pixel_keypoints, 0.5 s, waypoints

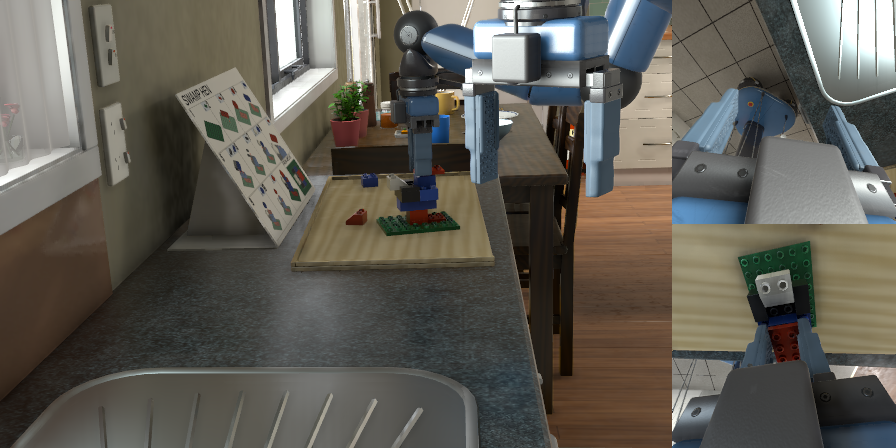R 145 -99 1614, 5 96 26, -13 -25 96, 31. L 165 -42 765, 6 96 26, -75 -13 65, 94. Base. Camera 1342, -6 -96 -26

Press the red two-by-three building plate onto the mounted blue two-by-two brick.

R581314501584420510582416492 L700199501 B500500500
